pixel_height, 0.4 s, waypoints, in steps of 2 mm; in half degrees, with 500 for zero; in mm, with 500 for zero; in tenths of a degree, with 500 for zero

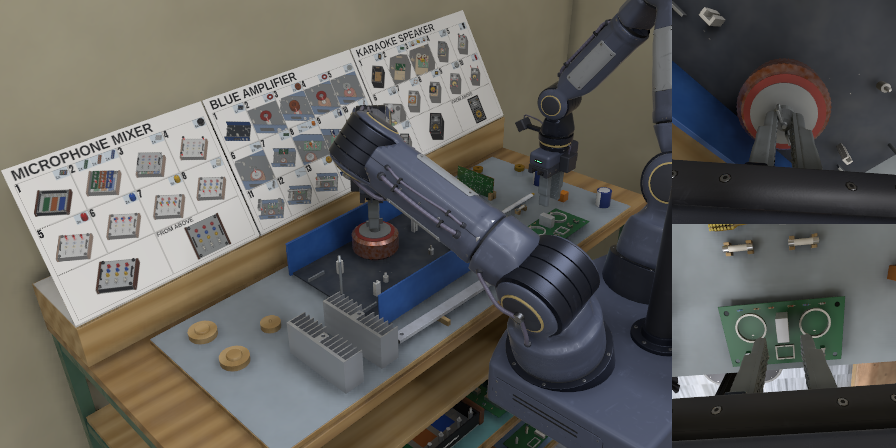R 414 793 1386, 0 100 0, 74 0 67, 31. L 31 794 1326, -1 100 0, -10 0 -99, 12. Base. Camera 1730, -3 51 86, 100 6 0

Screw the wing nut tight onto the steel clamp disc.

R549196469500500500500 L374220468499606499488 B500500500
